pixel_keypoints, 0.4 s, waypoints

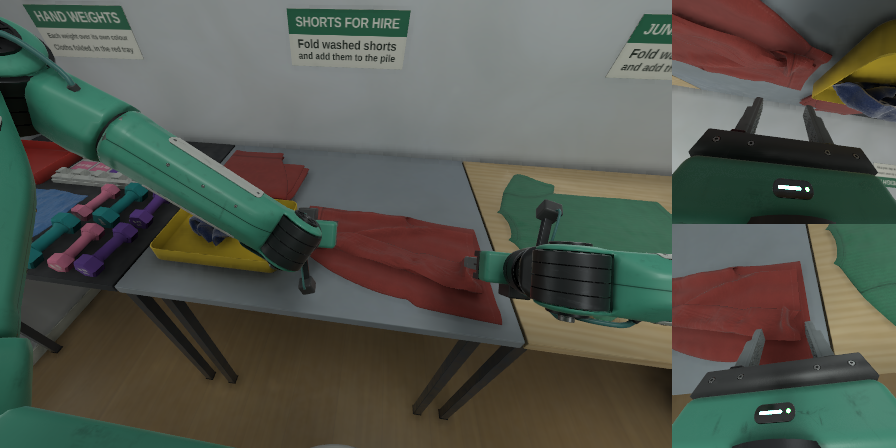R 294 77 531, 10 7 99, 99 9 -10, 60. L -44 6 614, 11 -9 99, -99 -9 10, 60. Base. Head 9 43. Camera 1342, 0 -73 -69

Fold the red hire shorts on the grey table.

R689557481631551485674557485 L467502479461496484497501484 B500500500
